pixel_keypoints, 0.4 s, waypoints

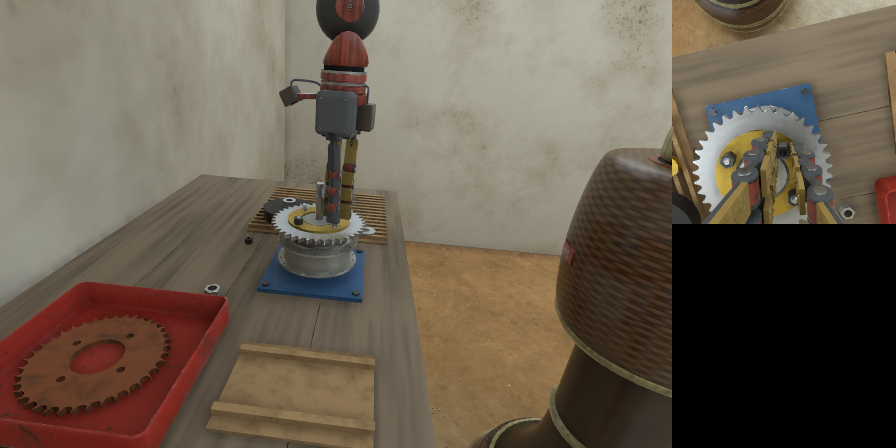R -1 -24 604, -6 92 40, -27 37 -89, 13. Camera 356, 6 -91 -40

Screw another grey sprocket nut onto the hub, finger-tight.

R503370506500479502496487509
